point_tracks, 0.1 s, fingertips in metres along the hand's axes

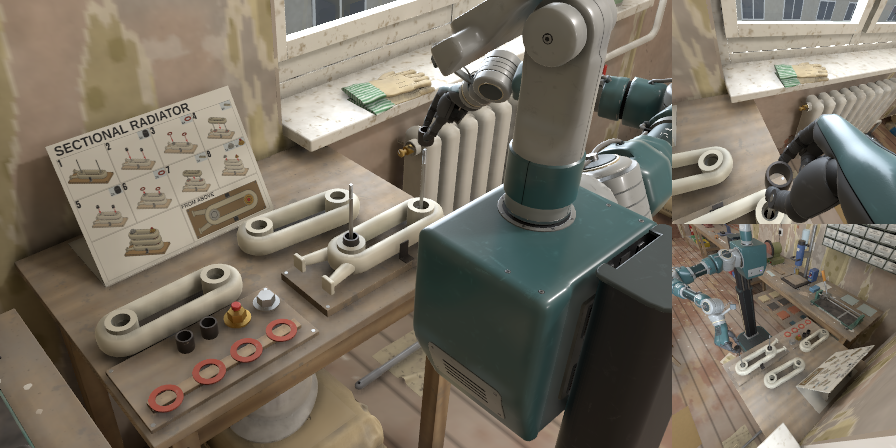R 184 -190 1443, -46 70 54, 4 -59 80, 17, tips 15 23 124, 15 66 125, 7 45 63, -10 43 56, -22 42 51. Base. Camera 941, -1 -81 -59
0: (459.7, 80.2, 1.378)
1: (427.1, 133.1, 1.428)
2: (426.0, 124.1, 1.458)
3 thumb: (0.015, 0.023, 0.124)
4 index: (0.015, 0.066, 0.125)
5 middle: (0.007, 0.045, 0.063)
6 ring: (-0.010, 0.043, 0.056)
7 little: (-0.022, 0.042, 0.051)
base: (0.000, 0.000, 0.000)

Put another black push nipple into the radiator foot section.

0: (459.1, 84.0, 1.382)
1: (426.4, 134.8, 1.438)
2: (425.7, 129.4, 1.456)
3 thumb: (0.016, 0.038, 0.121)
4 index: (0.017, 0.052, 0.121)
6 ring: (-0.010, 0.044, 0.055)
7 little: (-0.021, 0.042, 0.051)
